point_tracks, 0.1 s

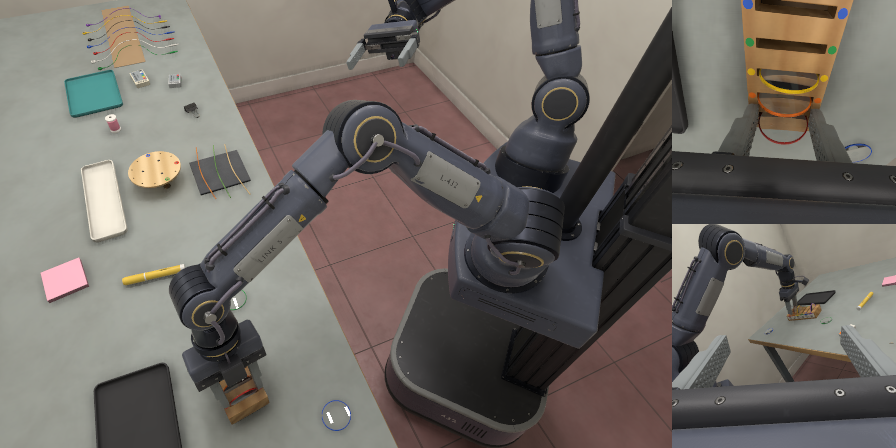R 86 -345 970, -41 74 -53, -86 -12 50, 110. L -158 273 756, 12 78 61, 85 -40 34, 49. Camera 1609, 2 -63 -78
0: (394.6, 30.6, 1.034)
1: (403.9, 58.3, 0.938)
2: (348.6, 62.0, 1.003)
10: (219.6, 343.3, 0.683)
11: (258.6, 377.7, 0.768)
12: (219.8, 399.6, 0.744)

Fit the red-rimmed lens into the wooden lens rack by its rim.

10: (224.4, 353.8, 0.670)
11: (258.0, 378.8, 0.767)
12: (220.4, 400.1, 0.744)
